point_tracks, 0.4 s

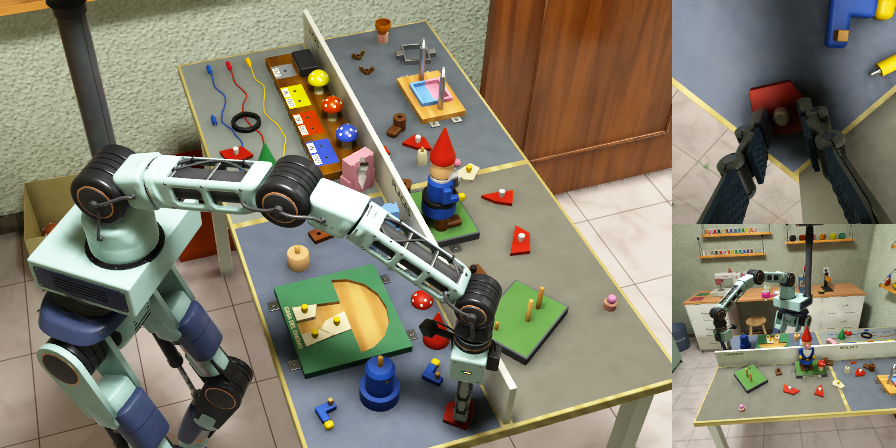R 231 328 1685, 0 73 69, 25 -67 70, 28. Base. Camera 1441, -2 -72 -69
0: (467.9, 361.4, 1.602)
1: (459.6, 412.8, 1.668)
2: (463.6, 391.8, 1.701)
base: (0.000, 0.000, 0.000)

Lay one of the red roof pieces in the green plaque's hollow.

0: (467.7, 361.3, 1.602)
1: (460.7, 406.6, 1.678)
2: (462.4, 397.8, 1.692)
